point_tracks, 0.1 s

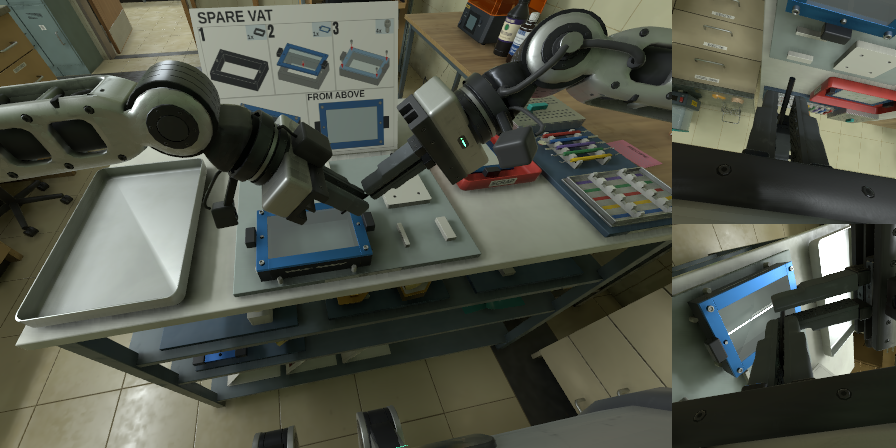R 49 -48 349, -75 52 42, -64 -39 -66, 3. L 24 -31 354, 75 31 59, -18 -76 63, 12. Base. Head -10 50. Camera 413, 0 -64 -77
0: (463.6, 120.3, 0.299)
1: (379.0, 189.2, 0.356)
2: (368.8, 180.1, 0.341)
10: (271.3, 156.6, 0.284)
11: (351.4, 190.3, 0.364)
12: (357.0, 208.2, 0.344)
base: (0.000, 0.000, 0.000)
head: (-0.168, 0.879)

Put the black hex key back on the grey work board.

0: (463.6, 120.3, 0.299)
1: (378.4, 188.6, 0.355)
2: (369.5, 180.7, 0.342)
10: (271.3, 156.7, 0.283)
11: (352.4, 193.5, 0.360)
12: (355.9, 204.7, 0.348)
